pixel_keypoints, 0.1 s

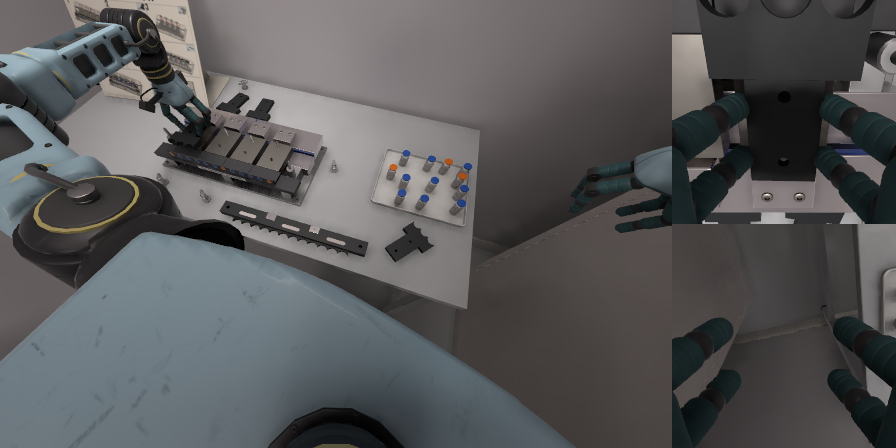R 471 -27 397, 0 44 90, -86 -46 23, 57, tips 19 -37 131, 19 36 131, -19 36 131, -19 -36 131. L -402 -282 639, 0 44 90, -95 -29 14, 37, tips 19 27 130, 19 -27 130, -19 -27 131, -19 27 131. Base. Camera 550, 0 -44 -90

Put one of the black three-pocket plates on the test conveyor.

R857406500788491500739461500t500500500i500500500m500500500r500500500 L333293510354352507367357510t500476492i500539481m500539481r500461481 B500500500
